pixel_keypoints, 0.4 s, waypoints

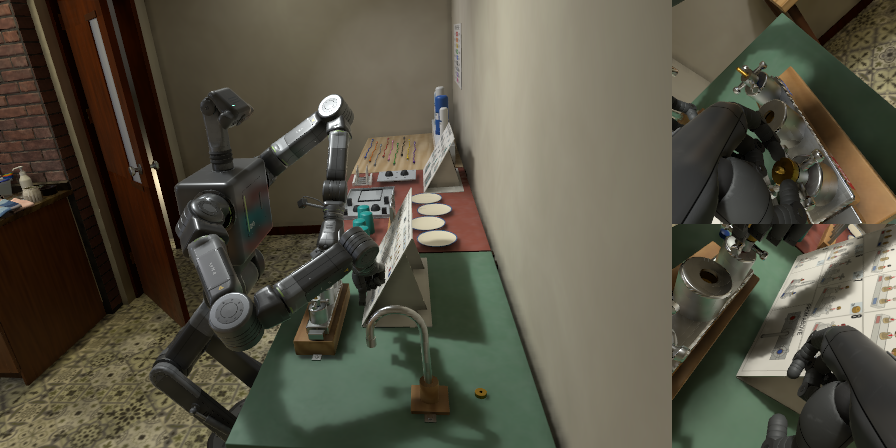R 74 192 1200, 11 92 37, 17 -38 91, 23, tips 16 21 107, 16 73 108, 6 44 74, -10 40 66, -21 39 60. L -20 125 1371, 11 92 36, 24 -38 89, 10, tips 18 -29 106, 18 -64 108, 7 -44 65, -10 -41 58, -21 -40 53. Base. Camera 747, -11 -92 -36

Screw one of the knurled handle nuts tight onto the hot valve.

R523547500527617497528602503t500499500i500500500m500500500r500500500l500500500 L487507500494560495490564506t499495498i500507497m500499498r499499498l500498498 B500500500
